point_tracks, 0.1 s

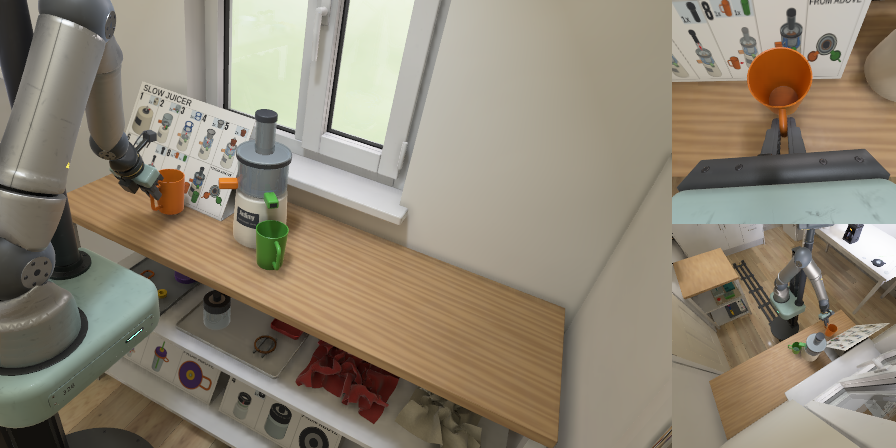R -477 -79 1196, 8 45 89, 91 32 -24, 9. Camera 749, 14 -83 -54
0: (130.9, 167.4, 1.089)
1: (148.3, 191.1, 1.199)
2: (157.4, 194.6, 1.192)

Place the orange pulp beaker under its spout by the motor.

0: (135.1, 168.5, 1.087)
1: (158.4, 194.3, 1.194)
2: (163.4, 197.3, 1.185)
